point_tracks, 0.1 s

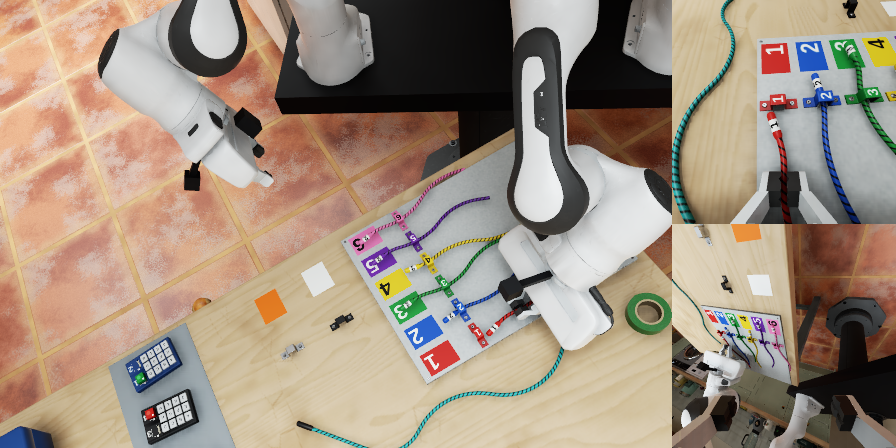R -123 -99 969, 67 49 56, -24 -57 78, 80. L 294 132 948, -46 62 63, -38 -78 49, 5. Camera 1793, -21 -45 -87
0: (200.8, 119.4, 0.902)
1: (263.9, 177.9, 0.930)
2: (255.4, 147.7, 1.008)
10: (572.8, 262.2, 0.872)
11: (515.2, 299.4, 0.954)
12: (523.5, 312.5, 0.942)

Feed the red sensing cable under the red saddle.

0: (200.6, 119.3, 0.902)
1: (263.8, 177.9, 0.930)
2: (255.3, 147.7, 1.008)
10: (573.7, 264.5, 0.870)
11: (515.6, 300.4, 0.953)
12: (521.7, 311.3, 0.943)
